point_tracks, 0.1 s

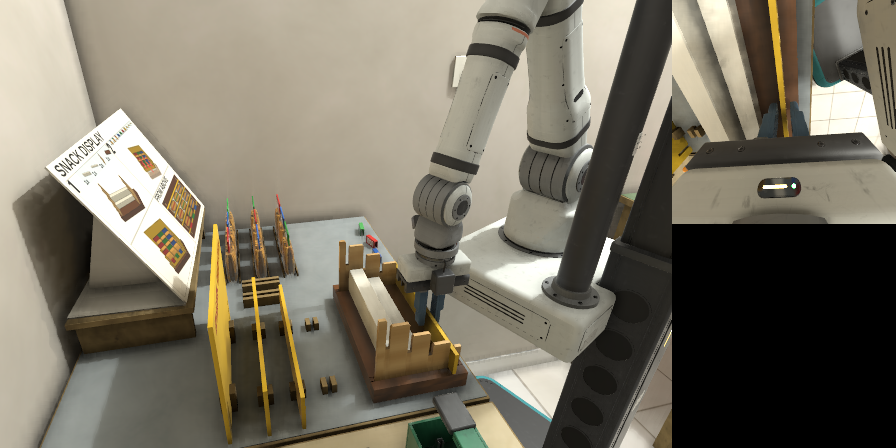R 162 162 732, 0 89 45, 97 -10 20, 16. Base. Camera 537, 0 -89 -45
0: (433.8, 256.6, 0.678)
1: (417.0, 316.3, 0.728)
2: (435.9, 313.4, 0.736)
base: (0.000, 0.000, 0.000)

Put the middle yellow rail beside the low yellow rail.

0: (434.0, 254.5, 0.676)
1: (417.2, 314.6, 0.727)
2: (436.1, 311.6, 0.734)
